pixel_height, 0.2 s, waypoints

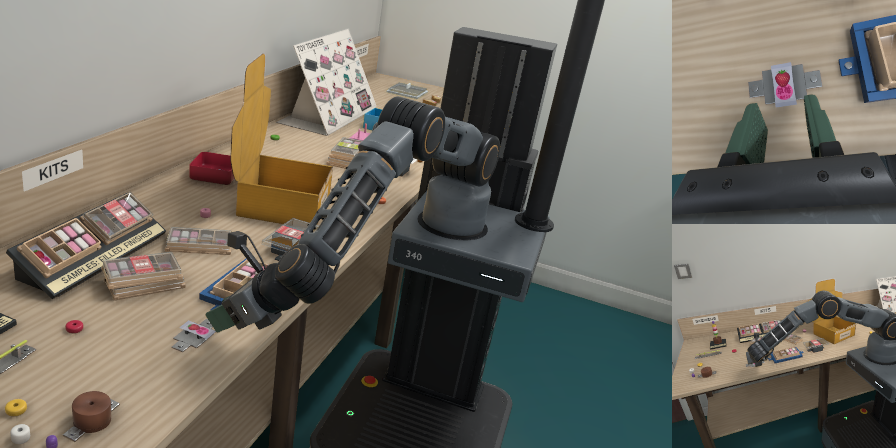R -116 679 1015, -67 67 32, 42 0 91, 40. Base. Camera 747, 5 43 90, 99 -11 0

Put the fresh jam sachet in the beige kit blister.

R213316052501499500500 B500500500
